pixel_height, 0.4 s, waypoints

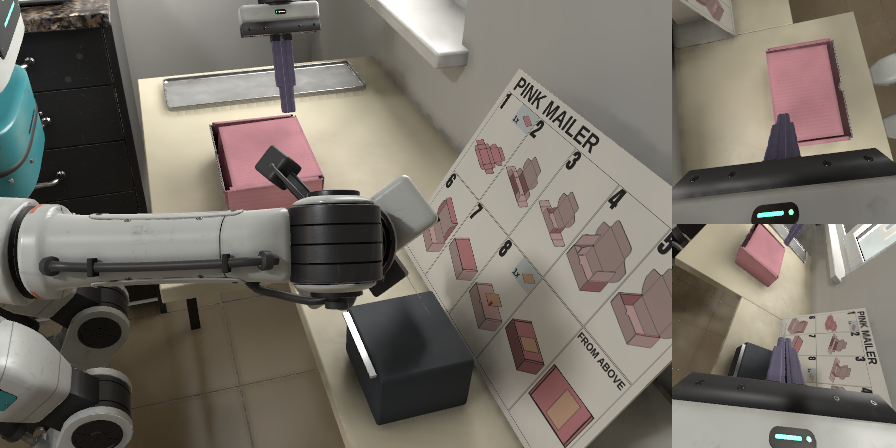R 53 421 547, 20 59 78, 79 -57 23, 0. L -77 495 1024, 10 91 -39, -97 0 -25, 0. Base. Camera 607, 1 59 81, 100 -1 0

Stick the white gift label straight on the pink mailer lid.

R319165188501502500501 L287104112500500500500 B500500500
